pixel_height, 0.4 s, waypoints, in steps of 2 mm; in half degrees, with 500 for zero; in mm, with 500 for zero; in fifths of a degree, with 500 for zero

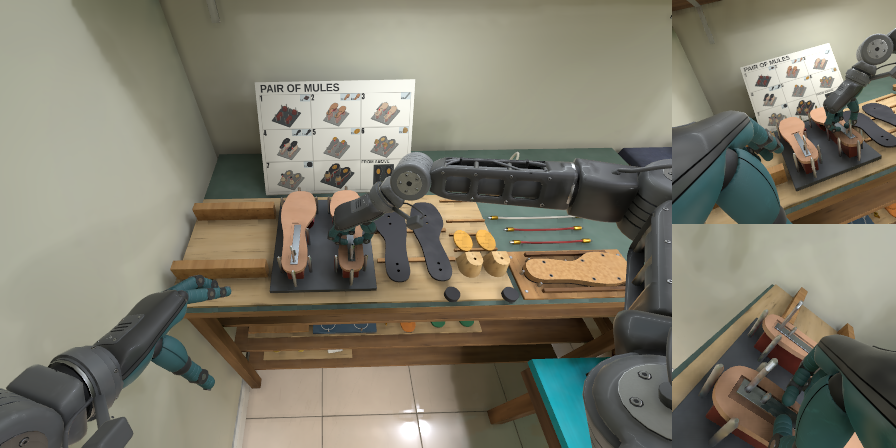R 31 567 413, -3 100 2, -100 -3 -2, 4, tips 17 32 107, 18 59 109, 6 44 64, -10 43 57. L -166 415 151, 37 91 18, 2 18 -98, 96, tips 15 12 123, 21 -106 124, 4 -106 125, -13 -107 122. Head -46 50. Camera 1521, 0 77 64, 100 0 0

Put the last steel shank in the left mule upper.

R349243476500500500496t500503498i501496497m500500500r500500500 L213332553 E501500
